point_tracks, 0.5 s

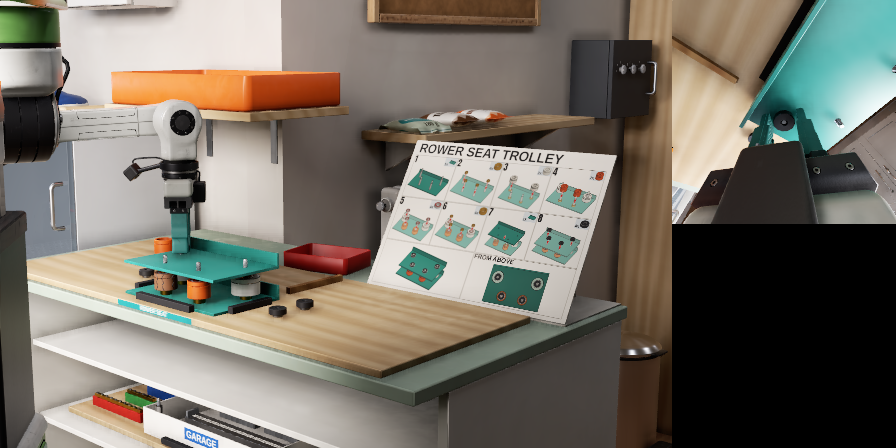R -281 37 1859, 0 98 17, 6 17 -98, 35. Base. Camera 449, 0 -98 -17
0: (178.6, 177.7, 1.838)
1: (181.9, 240.3, 1.886)
2: (179.2, 246.1, 1.832)
base: (0.000, 0.000, 0.000)

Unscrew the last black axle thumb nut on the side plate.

0: (178.8, 178.2, 1.838)
1: (194.8, 242.3, 1.871)
2: (166.1, 245.0, 1.846)
